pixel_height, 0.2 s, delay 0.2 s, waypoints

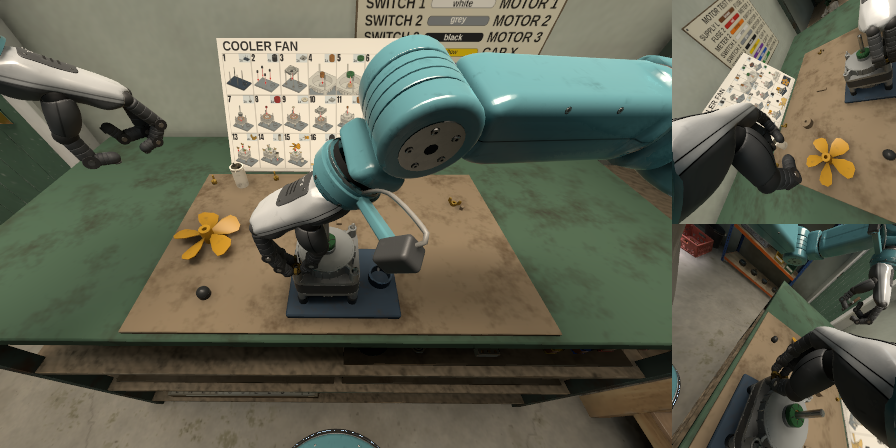R -51 268 173, 0 100 0, -98 1 19, 7, tips 15 35 124, 24 56 126, 7 58 126. L -284 196 299, 0 100 0, -71 0 -70, 13, tips 17 -27 106, 17 -67 107, 6 -43 75. Base. Head 0 48. Camera 398, 0 74 67, 100 0 0

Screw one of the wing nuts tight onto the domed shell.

R295263130500597500496t500501500i500499500m500496498 L134159202500500500501t500500500i500500500m500500500 B500499500 E503500
